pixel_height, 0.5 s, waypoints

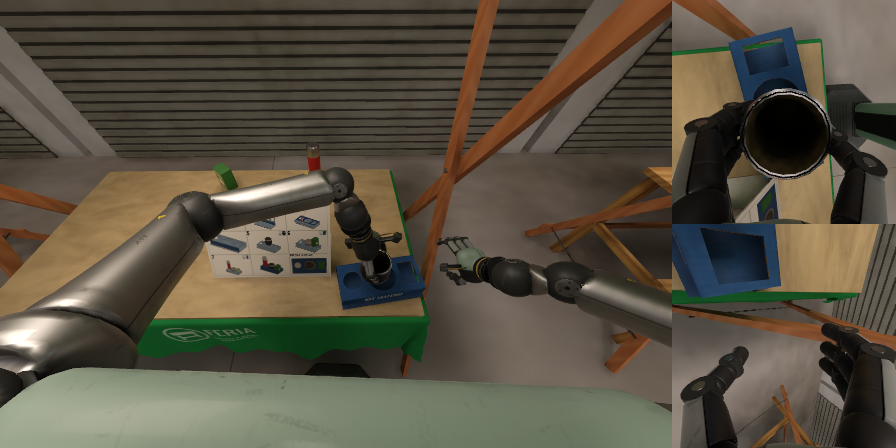R 351 615 342, -7 78 62, -11 -63 77, 84, tips 0 -52 145, 23 50 146, 0 50 147, -23 50 147. L 120 609 320, 37 93 -6, -16 0 -99, 78, tips 0 50 145, 23 -36 147, 0 -46 147, -23 -43 147. Base. Head 2 52. Camera 759, 0 79 61, 100 0 0

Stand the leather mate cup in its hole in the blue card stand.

R448257144501500500501t500500500i500500500m500500500r500500500 L383261149500500500486t500475497i500513497m500514499r500514499 B500500500
